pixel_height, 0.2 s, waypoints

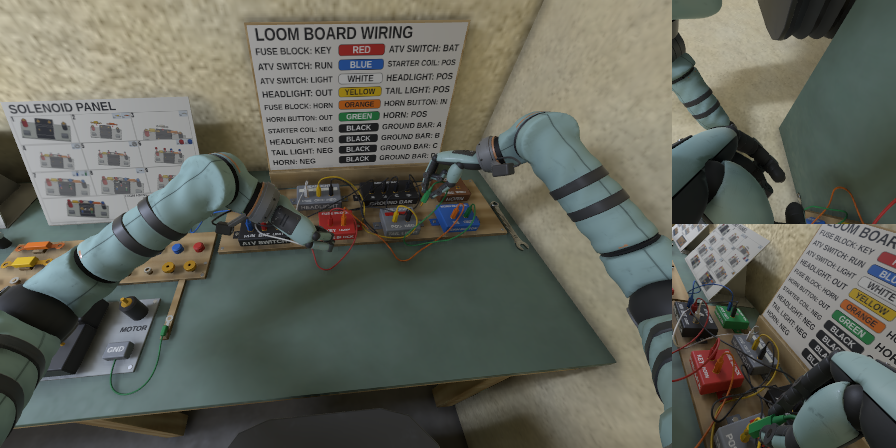R 200 374 431, -33 94 -13, -63 -11 77, 1, tips 12 29 104, 14 47 106, 6 38 53. L -21 382 318, 50 71 50, -71 0 71, 12, tips 14 -22 91, 14 -57 91, 6 -37 63. Base. Head -5 43. Camera 546, 1 74 67, 100 -1 0

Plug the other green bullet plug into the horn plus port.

R440180170503511489499t502513496i502486494m500500500 L322232165500500500501t500501499i500499500m500500499 B500500500
